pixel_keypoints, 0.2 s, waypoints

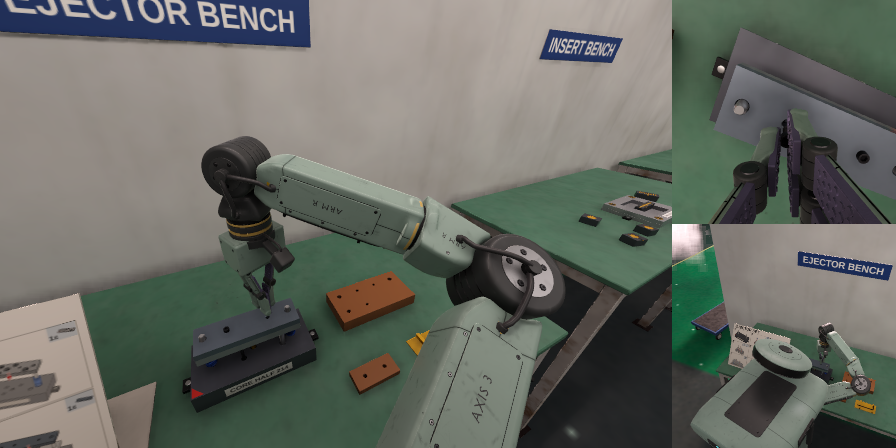R -128 137 460, 0 87 49, -66 37 -65, 4. Base. Camera 495, 0 -87 -49

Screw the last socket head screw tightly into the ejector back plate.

R418533506433609501425619509 B500500500
